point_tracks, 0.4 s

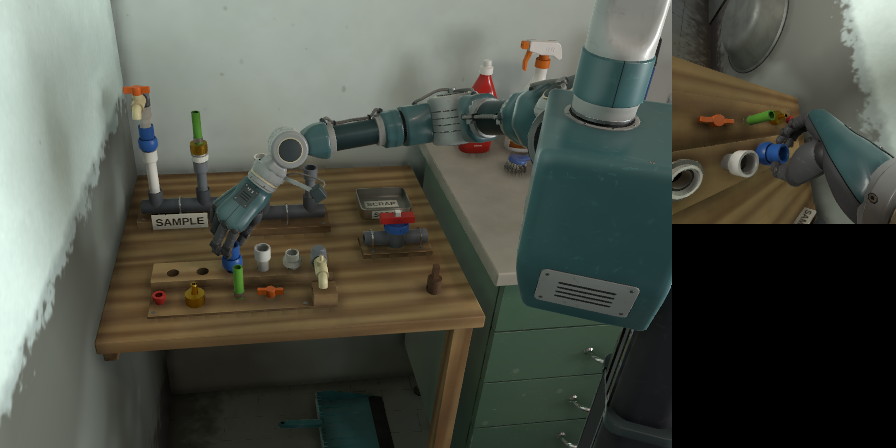R -199 42 1237, -32 66 67, -56 44 -70, 28, tips 15 24 124, 24 66 125, 7 68 125, -10 40 66, -21 39 60. Base. Camera 793, 3 -84 -54
0: (245.6, 202.2, 1.156)
1: (239.6, 239.4, 1.253)
2: (222.8, 250.8, 1.220)
3: (0.015, 0.024, 0.124)
4: (0.024, 0.066, 0.125)
5: (0.007, 0.068, 0.125)
6: (-0.010, 0.040, 0.066)
7: (-0.021, 0.039, 0.060)
base: (0.000, 0.000, 0.000)

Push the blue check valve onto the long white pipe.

0: (245.9, 204.0, 1.158)
1: (236.7, 243.2, 1.249)
2: (226.5, 250.2, 1.229)
3: (0.017, 0.043, 0.119)
4: (0.023, 0.056, 0.122)
5: (0.006, 0.058, 0.122)
6: (-0.010, 0.040, 0.063)
7: (-0.020, 0.039, 0.057)
